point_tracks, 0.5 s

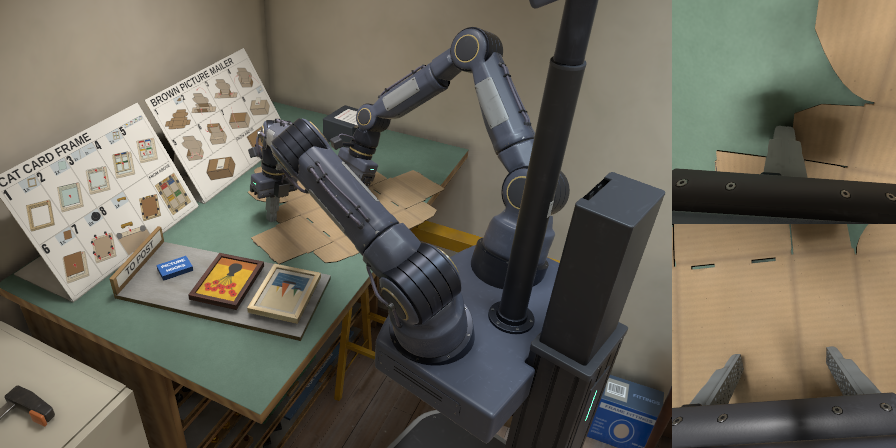R 21 -70 1651, -33 88 33, -60 -47 65, 90. L -164 -20 1589, -12 85 51, 79 -22 57, 0. Base. Camera 1803, 0 -81 -58
0: (358.6, 154.6, 1.611)
1: (355.9, 205.7, 1.615)
2: (330.8, 187.5, 1.687)
10: (273.9, 172.9, 1.528)
11: (273.9, 214.2, 1.595)
12: (267.2, 215.9, 1.583)
base: (0.000, 0.000, 0.000)

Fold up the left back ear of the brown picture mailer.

0: (358.3, 158.6, 1.617)
1: (355.9, 209.5, 1.621)
2: (330.9, 191.2, 1.693)
10: (277.4, 161.4, 1.519)
11: (276.7, 203.8, 1.584)
12: (269.8, 205.3, 1.572)
